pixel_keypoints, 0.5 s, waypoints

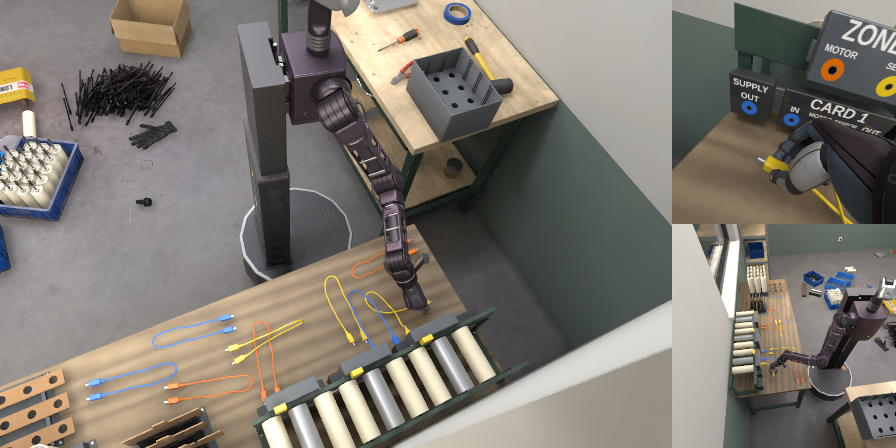R 277 249 1532, 35 36 87, 25 86 -45, 10, tips 13 28 104, 19 51 105, 6 51 105, -8 34 51, -18 33 46. Base. Camera 2232, 8 -48 -87

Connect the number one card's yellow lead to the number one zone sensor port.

R573596481582614476581623478t501514496i499493498m499493497r500501497l500501497
